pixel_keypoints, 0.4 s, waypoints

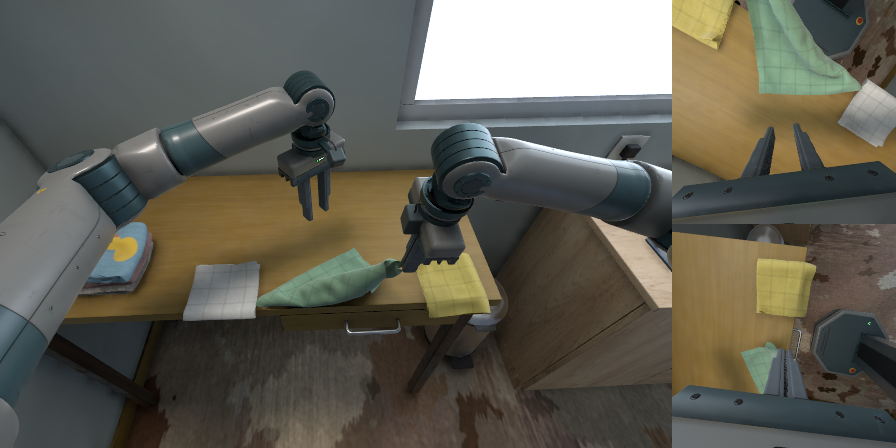R 135 73 603, -7 57 82, 5 82 -57, 2. L -45 -33 730, 0 66 75, -75 49 -43, 34. Base. Head -3 49. Camera 1488, 0 -66 -75

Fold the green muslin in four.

R592503500571548503573568498 L505452516495517517514501512 B500500500
